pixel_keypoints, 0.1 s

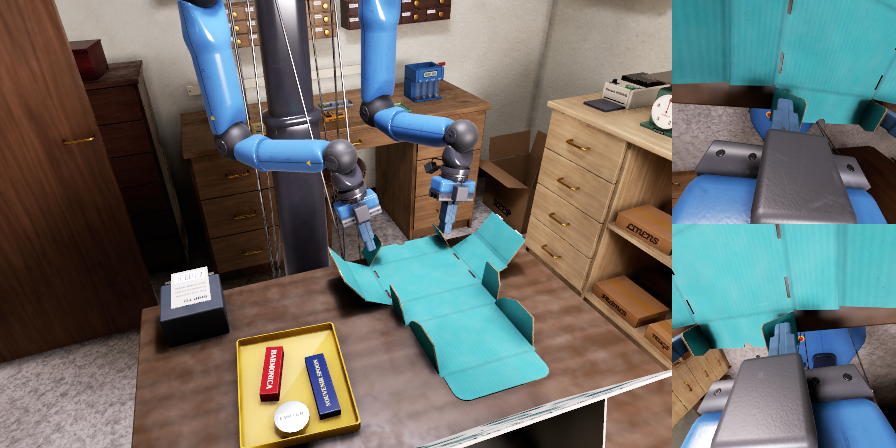R 79 47 1078, 31 87 39, -92 37 -9, 0. L 268 9 1121, -10 95 30, -95 1 -33, 0. Base. Camera 1536, -5 -84 -54

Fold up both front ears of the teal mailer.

R529470517546535517538539516 L604449506594519506601519506 B500500500
